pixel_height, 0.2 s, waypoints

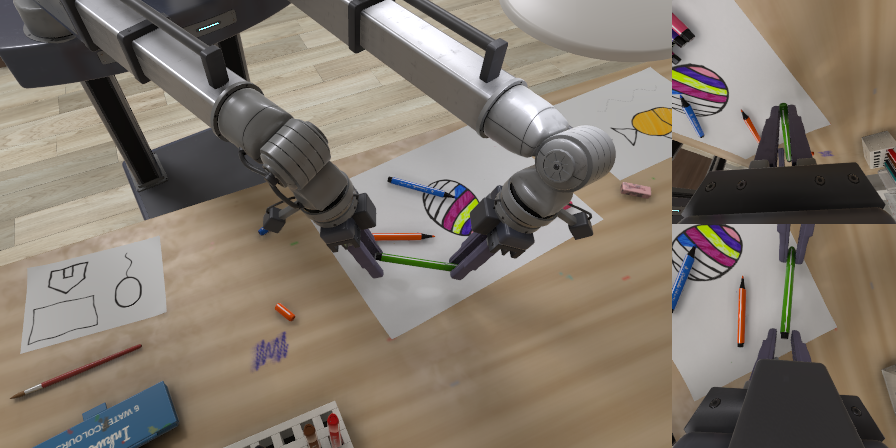R 37 589 364, 40 92 -2, -5 0 -100, 21. L 158 594 357, -35 94 2, -6 0 -100, 12. Camera 641, -3 80 59, 100 3 0

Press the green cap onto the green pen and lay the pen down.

R374260053500500499500 L465263053501500507495
